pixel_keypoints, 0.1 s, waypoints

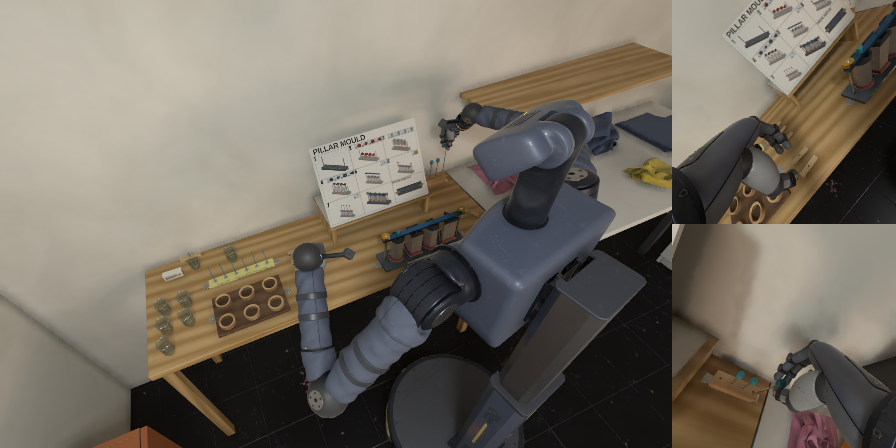R 451 -321 1481, 8 69 72, -26 -69 68, 7, tips 15 35 125, 24 56 125, 6 57 126, -10 40 61, -21 40 55. L -46 138 1091, 8 68 72, 7 72 -69, 31, tips 16 -24 124, 24 -70 125, 7 -70 125, -10 -40 66, -22 -39 59. Base. Camera 1097, -8 -69 -72

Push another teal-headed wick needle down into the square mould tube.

R613342501609383504608380498t500506498i499498499m500497499r499501498l500501499 L479528500484575503484559497t500500500i500500500r500500499l500500500 B500500500
